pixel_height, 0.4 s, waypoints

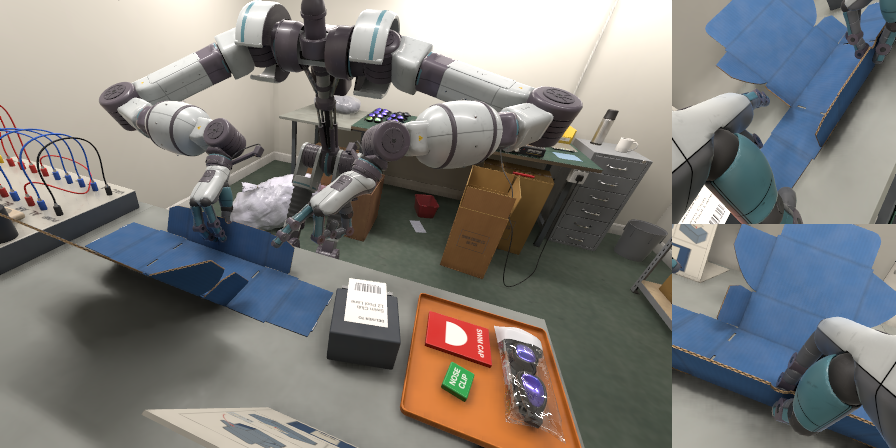R -250 444 646, 20 96 -20, -38 -12 -92, 0, tips 21 47 153, 29 65 155, 6 67 154. L 15 393 568, 0 100 -6, 78 4 63, 70, tips 24 -26 133, 38 -177 120, 8 -55 93. Base. Camera 491, 5 51 86, 100 -9 0

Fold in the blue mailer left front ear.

R221233047500500500500t504528488i499479491m500492496 L326242098500500500501t500501500i500500500m500500500 B500500500
